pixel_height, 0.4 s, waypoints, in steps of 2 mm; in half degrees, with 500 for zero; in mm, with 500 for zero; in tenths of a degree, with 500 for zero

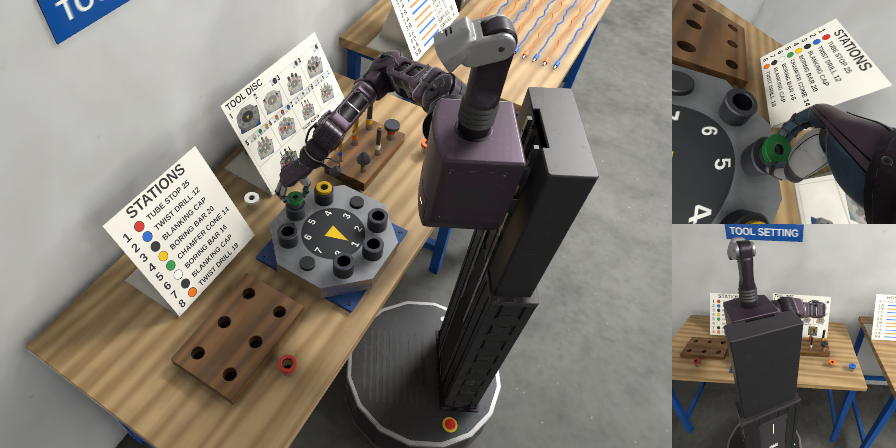R -100 1087 932, 0 100 0, -95 0 -32, 34, tips 13 15 104, 19 62 105, 6 62 105, -9 35 47, -18 35 43. Base. Camera 1997, 1 79 61, 100 -1 0

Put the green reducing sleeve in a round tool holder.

R294198450500500500485t502527492i498484496m500488496r500500500l500500500 B500500500
